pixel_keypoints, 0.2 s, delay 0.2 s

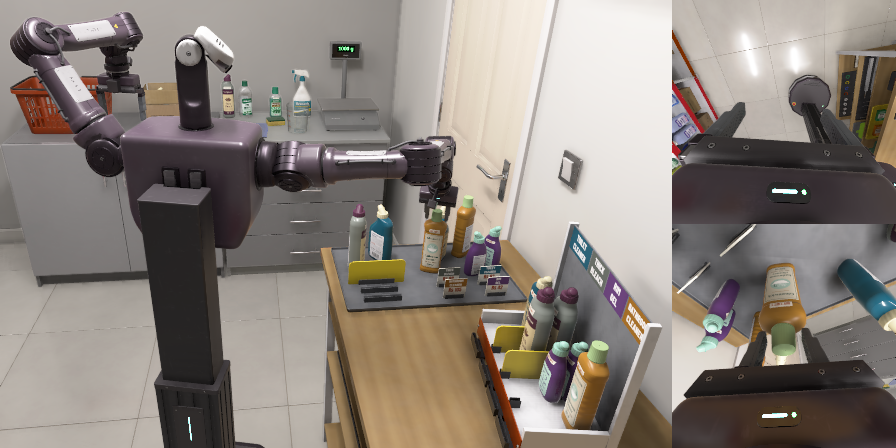R 320 -27 1736, 8 64 76, -96 -15 23, 50. L -645 -331 1663, -3 89 45, 99 8 -8, 110. Base. Camera 959, 3 -89 -45

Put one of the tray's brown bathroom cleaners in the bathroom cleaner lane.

R601447500606487501591483498 L283277500309338500268334500 B500500500
